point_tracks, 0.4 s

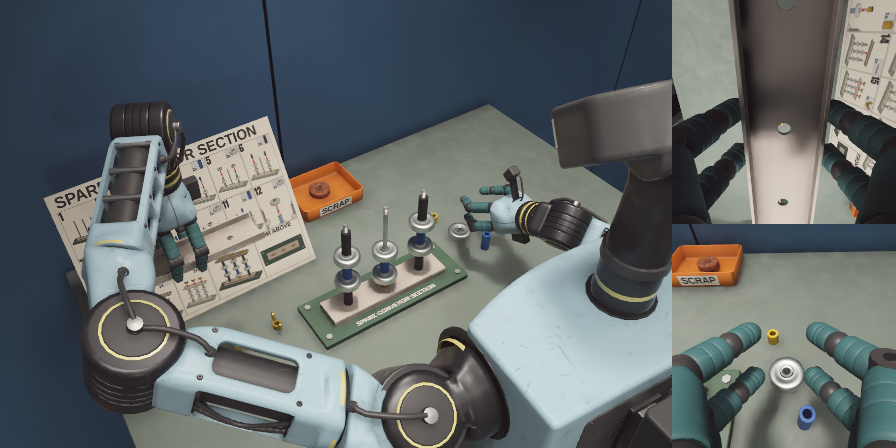R 273 -38 1242, -45 -19 87, 86 -37 36, 30, tips 19 -23 131, 19 23 131, -19 23 131, -19 -23 131. L -227 45 944, 4 74 68, -53 -56 64, 50, tips 18 33 131, 19 -33 131, -19 -33 131, -19 33 131. Base. Camera 941, -4 -73 -68
0: (520.7, 214.7, 1.137)
1: (466.7, 208.1, 1.232)
2: (486.8, 198.9, 1.251)
3: (0.019, -0.023, 0.131)
4: (0.019, 0.023, 0.131)
5: (-0.019, 0.023, 0.131)
6: (-0.019, -0.023, 0.131)
10: (161.3, 190.8, 0.863)
11: (170.8, 240.2, 0.967)
12: (188.7, 268.3, 0.922)
13: (0.018, 0.033, 0.131)
14: (0.019, -0.033, 0.131)
15: (-0.019, -0.033, 0.131)
16: (-0.019, 0.033, 0.131)
base: (0.000, 0.000, 0.000)

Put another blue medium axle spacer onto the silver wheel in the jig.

0: (530.5, 230.3, 1.164)
1: (476.9, 223.2, 1.260)
2: (496.5, 213.9, 1.278)
3: (0.019, -0.023, 0.132)
10: (161.6, 189.9, 0.862)
11: (172.6, 242.3, 0.961)
12: (186.8, 264.4, 0.926)
13: (0.018, 0.014, 0.127)
14: (0.020, -0.003, 0.121)
15: (-0.018, -0.002, 0.121)
16: (-0.017, 0.003, 0.122)
